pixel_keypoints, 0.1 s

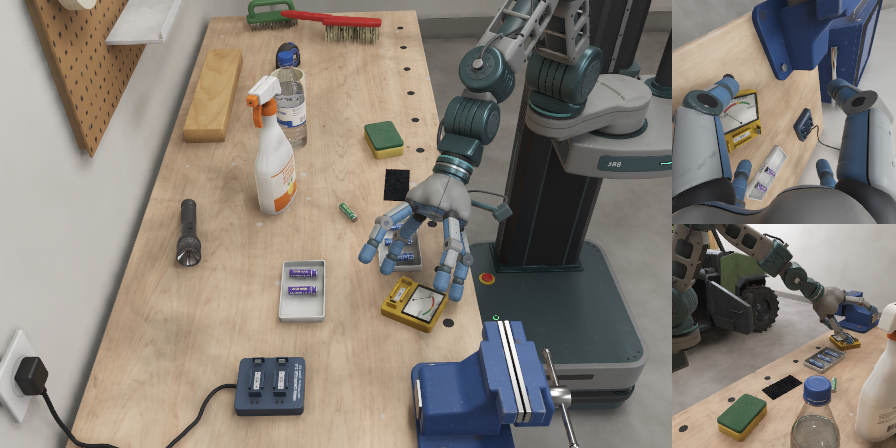R 120 76 999, -37 92 -9, -85 -38 -38, 152, tips 0 -86 157, 84 0 158, 0 85 158, -86 0 157. Camera 826, -3 -74 -67

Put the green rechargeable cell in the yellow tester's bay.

R608447498624582499534522497t500500500i501500499m500500500r499500500
